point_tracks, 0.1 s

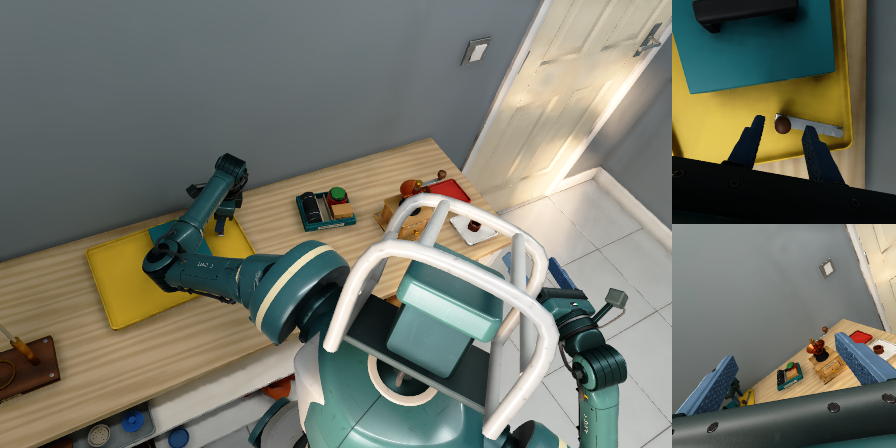R 364 72 878, -25 -74 62, 86 12 50, 110. L -322 -10 1302, -32 60 73, -15 -80 59, 43. Base. Camera 1129, 12 -60 -79
0: (567.0, 318.0, 0.804)
1: (507.1, 259.0, 0.846)
2: (553.1, 264.3, 0.910)
10: (224.7, 191.2, 1.214)
11: (218.0, 210.5, 1.320)
12: (218.1, 228.7, 1.283)
base: (0.000, 0.000, 0.000)

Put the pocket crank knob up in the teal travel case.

10: (225.3, 193.3, 1.220)
11: (218.6, 213.7, 1.324)
12: (218.7, 229.0, 1.293)
